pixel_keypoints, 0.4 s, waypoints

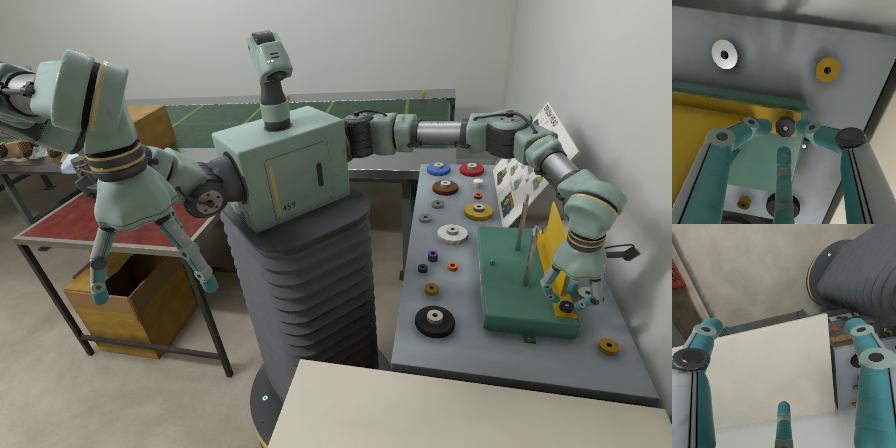R -237 62 561, 10 83 54, 83 -37 42, 142, tips 0 -82 147, 71 41 147, -71 41 147. L 492 153 858, 15 79 60, 41 50 -76, 33, tips 0 24 147, 21 -12 147, -21 -12 147. Base. Camera 736, -10 -84 -54

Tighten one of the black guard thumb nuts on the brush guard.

R297452500 L739559516733626526723612504t500491499i490505498m509505498 B500500500
